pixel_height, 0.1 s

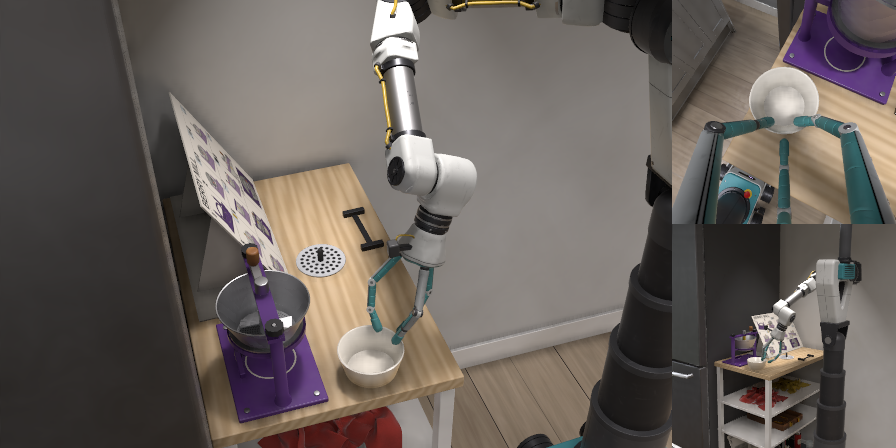R 57 1050 1024, -32 90 -29, -24 22 95, 34, tips 0 -23 199, 20 12 200, -20 12 200. Base. Camera 1109, -2 62 79, 100 4 0

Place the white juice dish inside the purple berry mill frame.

R390337044500500500499t500500500i500500500m500500500
